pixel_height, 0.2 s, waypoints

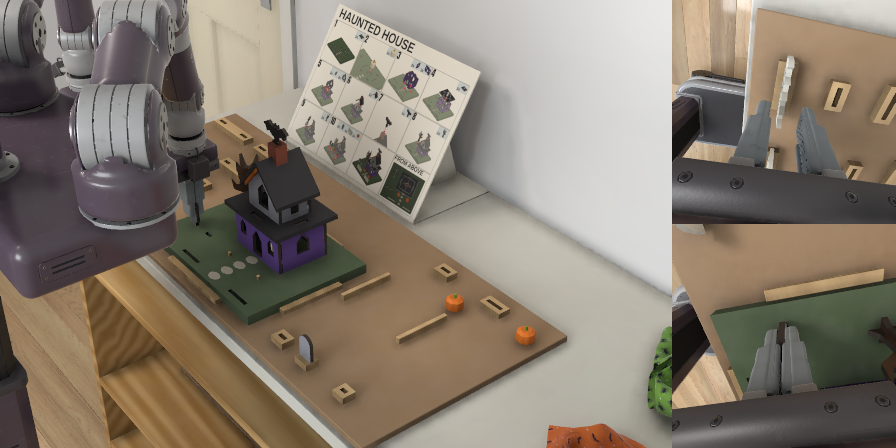R -273 1040 1685, 0 100 1, 80 0 60, 6. L -478 1011 1873, 0 100 0, 80 0 59, 28. Base. Camera 1107, -1 54 84, 100 2 0

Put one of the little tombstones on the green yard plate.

R193210058500501500494 L095143095500500501500 B500500500
